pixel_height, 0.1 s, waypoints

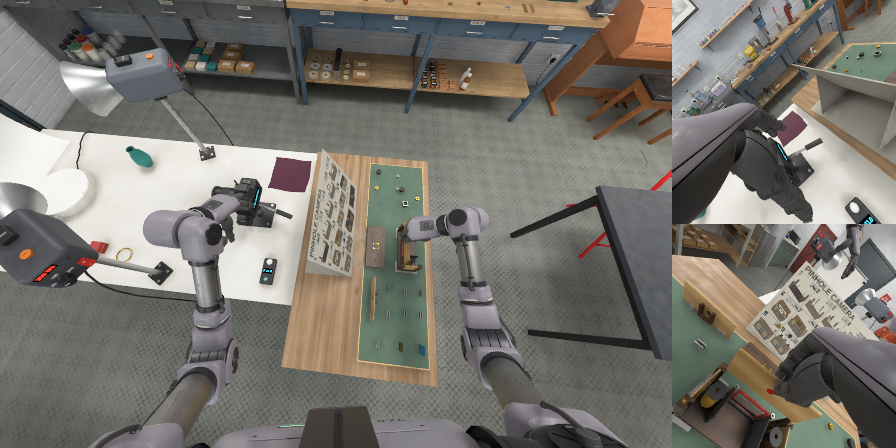R 266 773 240, -5 100 7, -100 -5 2, 0, tips 15 40 124, 21 55 125, 5 54 125, -12 43 56, -28 40 51. L -285 620 251, 0 100 0, -29 0 -96, 96, tips 15 12 123, 26 -105 124, 5 -106 125, -16 -106 122, -40 -102 103. Base. Head -3 69. Camera 939, 0 93 36, 100 0 0

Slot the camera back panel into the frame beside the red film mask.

R408239162499500500500t502512496i500494498m500495497r500500500l500499501 L239220319500499500500 B500500500 E497500
